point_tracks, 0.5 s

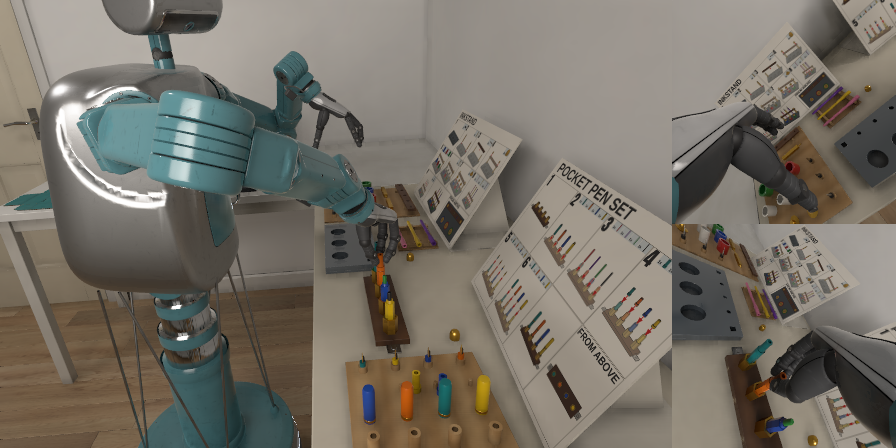R 84 63 837, 11 89 44, 74 -37 56, 4, tips 15 36 124, 24 53 125, 6 56 125. L 3 -214 1158, 7 91 40, -100 7 0, 96, tips 15 12 123, 21 -106 124, 4 -106 125. Base. Camera 492, -7 -91 -40
0: (374.1, 199.1, 0.784)
1: (374.2, 258.3, 0.830)
2: (382.6, 253.2, 0.844)
3: (0.015, 0.036, 0.124)
4: (0.024, 0.053, 0.125)
5: (0.006, 0.056, 0.125)
10: (333.2, 96.8, 1.110)
11: (314.7, 144.6, 1.158)
12: (357.9, 141.4, 1.158)
13: (0.015, 0.012, 0.123)
14: (0.021, -0.106, 0.124)
15: (0.004, -0.106, 0.125)
base: (0.000, 0.000, 0.000)

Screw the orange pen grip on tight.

0: (373.1, 197.1, 0.792)
1: (374.5, 255.2, 0.841)
2: (384.6, 255.3, 0.835)
3: (0.016, 0.045, 0.121)
4: (0.023, 0.049, 0.123)
5: (0.006, 0.051, 0.123)
10: (333.3, 96.8, 1.110)
11: (314.7, 144.6, 1.158)
12: (357.9, 141.4, 1.159)
